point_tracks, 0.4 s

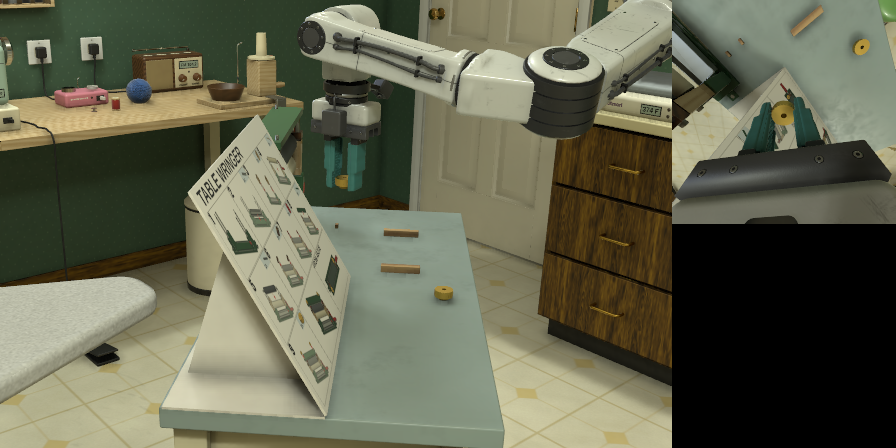R 13 -68 1274, -2 95 32, 86 18 -47, 27. Base. Camera 517, 2 -95 -32
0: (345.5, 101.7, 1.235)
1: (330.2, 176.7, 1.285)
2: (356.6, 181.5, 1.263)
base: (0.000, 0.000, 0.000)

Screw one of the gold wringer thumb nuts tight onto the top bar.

0: (329.2, 77.7, 1.245)
1: (321.3, 154.8, 1.285)
2: (333.9, 155.7, 1.281)
